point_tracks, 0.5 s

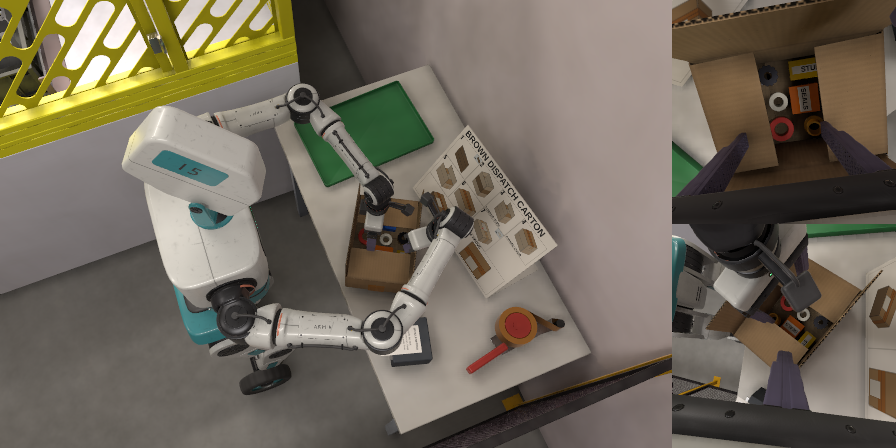R 196 64 1529, -30 25 92, 90 -24 36, 0. L 112 13 1674, 2 38 93, -17 91 -37, 112. Base. Camera 1664, -1 -38 -92
0: (428.1, 236.4, 1.419)
1: (404.7, 247.7, 1.526)
2: (411.0, 245.8, 1.533)
10: (375.1, 211.2, 1.563)
11: (369.6, 248.3, 1.650)
12: (376.4, 207.2, 1.698)
base: (0.000, 0.000, 0.000)

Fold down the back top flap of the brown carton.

0: (440.8, 216.6, 1.456)
1: (417.6, 229.0, 1.564)
2: (423.0, 225.5, 1.571)
10: (375.0, 211.5, 1.564)
11: (369.5, 248.8, 1.650)
12: (376.3, 207.9, 1.700)
